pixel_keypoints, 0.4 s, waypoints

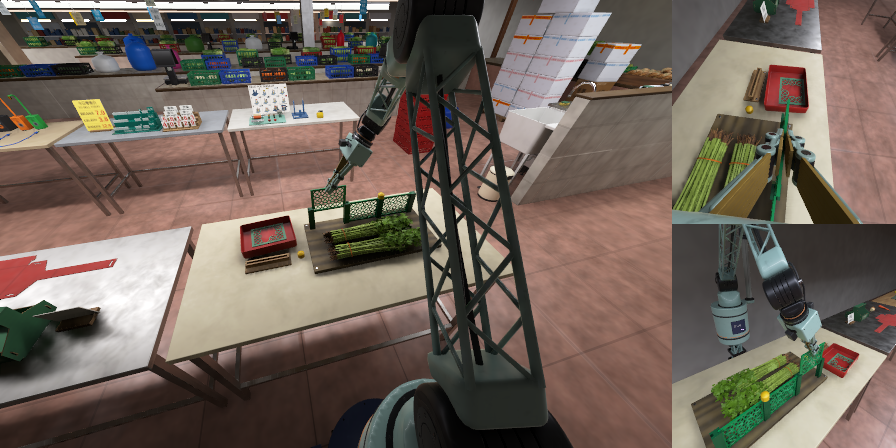R -28 -164 1018, -54 70 46, -25 -66 71, 3. Camera 797, 0 -74 -68

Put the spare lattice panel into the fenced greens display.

R507432547493464549493462540
